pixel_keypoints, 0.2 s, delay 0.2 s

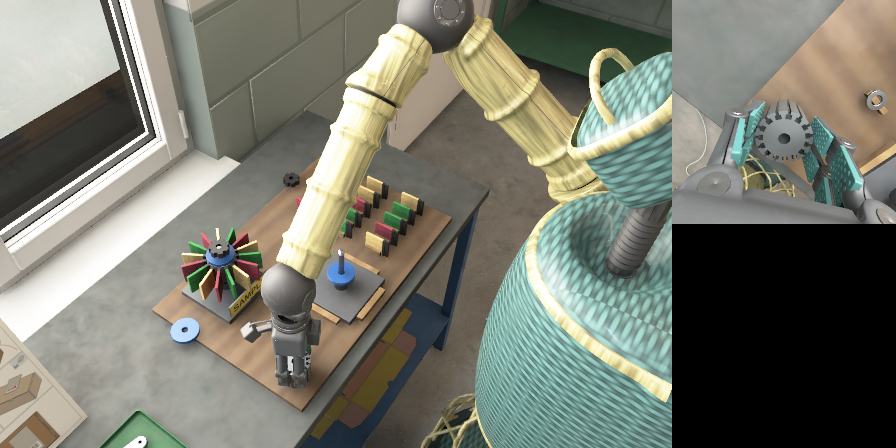R -77 260 1119, -1 68 73, 11 -73 68, 57. Camera 1046, 0 -69 -73

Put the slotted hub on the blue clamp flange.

R459598476459681480465633476
